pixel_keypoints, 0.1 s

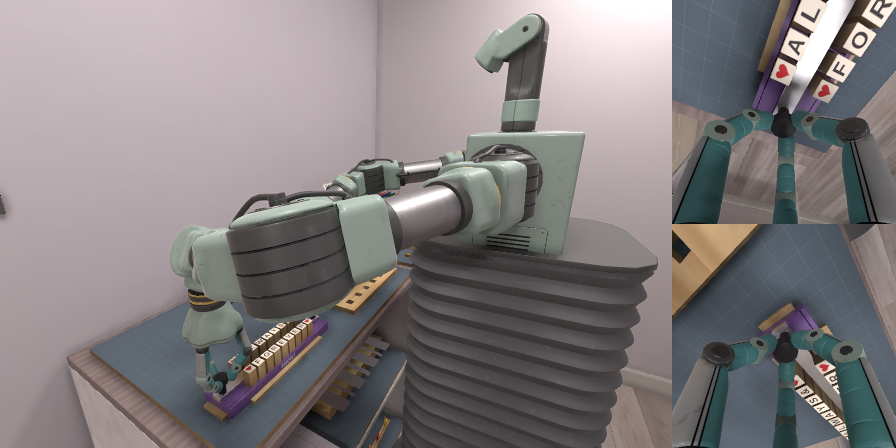R -60 205 779, 2 96 28, -16 28 -95, 19, tips 0 -16 146, 17 6 147, -14 12 146. L -207 273 554, 2 96 28, 93 -12 36, 19, tips 0 17 146, 14 -12 147, -16 -6 146. Base. Camera 492, -2 -96 -28

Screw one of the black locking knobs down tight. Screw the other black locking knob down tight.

R473554500476615491474623509t500503499i493500498m503494498 L376638500392722495377728505t500497499i497506498m506500498 B500500500
